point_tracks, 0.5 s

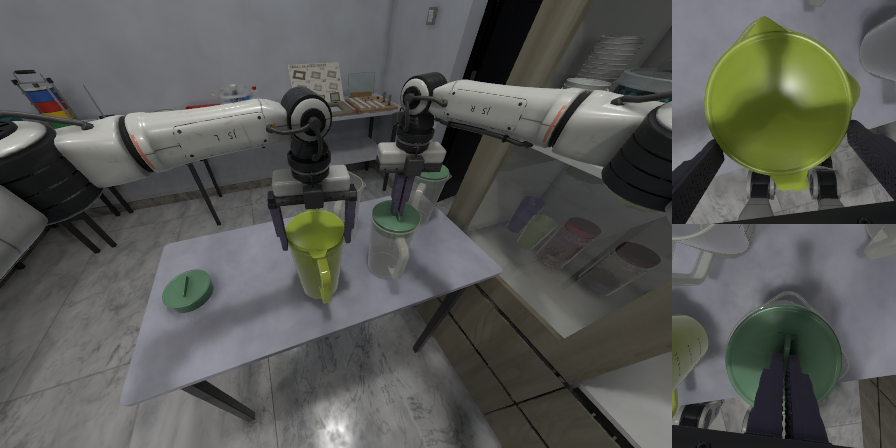R 154 -37 567, 1 73 68, 100 -2 2, 4. L -43 34 493, 0 73 68, 99 -11 11, 126. Base. Head 0 43. Camera 1349, 0 -73 -68
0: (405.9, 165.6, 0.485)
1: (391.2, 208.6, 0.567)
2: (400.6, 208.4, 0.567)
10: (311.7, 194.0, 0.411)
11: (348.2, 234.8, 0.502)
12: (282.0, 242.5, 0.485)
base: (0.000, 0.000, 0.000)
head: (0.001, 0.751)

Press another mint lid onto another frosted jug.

0: (405.9, 165.4, 0.485)
1: (392.0, 208.5, 0.567)
2: (399.8, 208.3, 0.567)
10: (310.4, 183.4, 0.393)
11: (339.9, 228.7, 0.481)
12: (289.1, 234.5, 0.469)
